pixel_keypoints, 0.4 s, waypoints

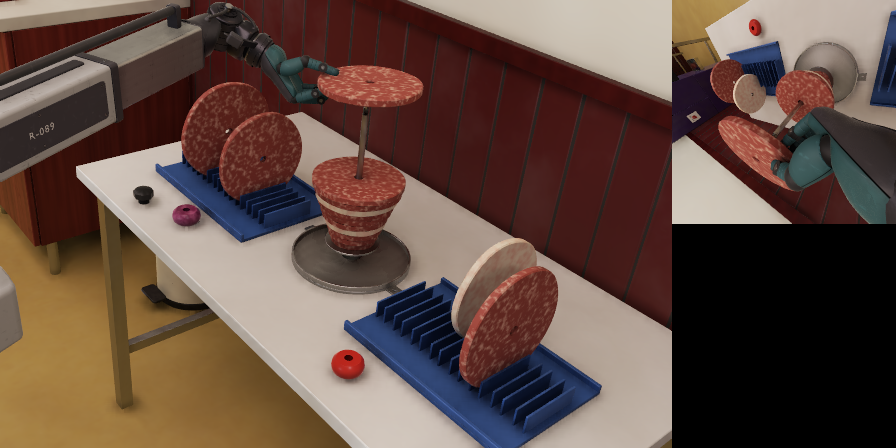R -6 -262 1436, 97 -4 -24, 12 93 35, 8, tips 16 35 122, 22 59 122, 4 58 121, -12 56 119, -27 73 108. Base. Camera 886, 7 -85 -52

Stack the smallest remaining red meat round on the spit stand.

R431301503493285503494301502t499532482i498482493m501492497r500498500l500500500 B500500500
